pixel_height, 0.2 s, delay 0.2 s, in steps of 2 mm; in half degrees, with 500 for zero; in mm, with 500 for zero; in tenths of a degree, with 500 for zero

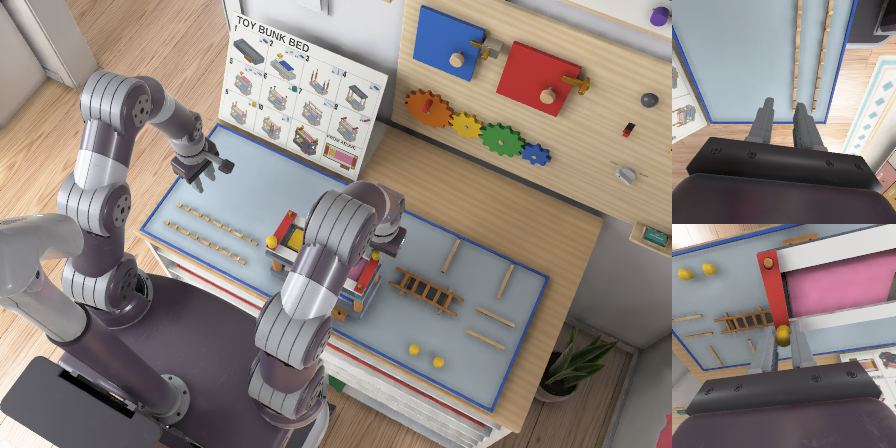R 78 1290 547, -1 100 0, -88 0 47, 22. L -314 1319 741, 0 100 0, -62 0 -78, 30. Base. Camera 2188, -1 90 43, 100 1 0

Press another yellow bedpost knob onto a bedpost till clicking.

R376252449500500500511 L202180434 B500500500
